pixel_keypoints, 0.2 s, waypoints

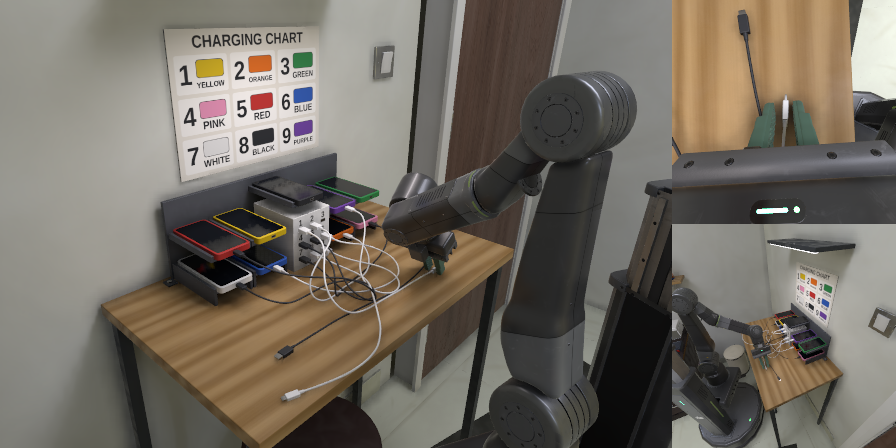R 216 93 1071, 30 64 71, 76 28 -58, 20. Camera 1384, 2 -91 -41

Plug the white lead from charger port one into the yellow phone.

R587511500593560495600564505
